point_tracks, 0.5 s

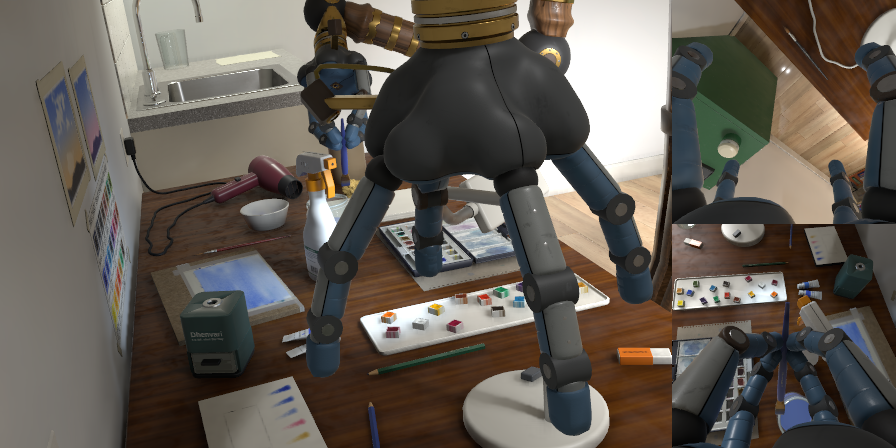R 12 -144 1253, 11 88 -47, -71 40 58, 8, tips 0 -14 177, 14 2 177, 2 14 177, -13 -3 176. L 98 60 498, 13 93 34, -22 -31 93, 195, tips 0 110 179, 110 0 179, 0 -110 179, -110 0 179. Base. Camera 526, -12 -93 -34
0: (334.4, 79.8, 1.309)
1: (348.2, 132.7, 1.245)
2: (336.2, 140.5, 1.261)
3: (0.000, -0.014, 0.177)
4: (0.014, 0.002, 0.177)
5: (0.002, 0.014, 0.177)
6: (-0.013, -0.003, 0.176)
10: (471.9, 138.2, 0.457)
11: (428.4, 257.4, 0.598)
12: (566.0, 399.5, 0.398)
13: (0.000, 0.110, 0.179)
14: (0.110, 0.000, 0.179)
15: (0.000, -0.110, 0.179)
16: (-0.110, 0.000, 0.179)
base: (0.000, 0.000, 0.000)

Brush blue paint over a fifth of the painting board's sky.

0: (313.7, 83.1, 1.342)
1: (322.6, 128.6, 1.265)
2: (314.4, 135.0, 1.275)
3: (0.001, 0.003, 0.166)
4: (-0.011, -0.013, 0.159)
5: (-0.005, -0.010, 0.161)
6: (0.008, 0.011, 0.161)
10: (471.4, 138.2, 0.458)
11: (428.1, 257.5, 0.598)
12: (565.5, 399.3, 0.399)
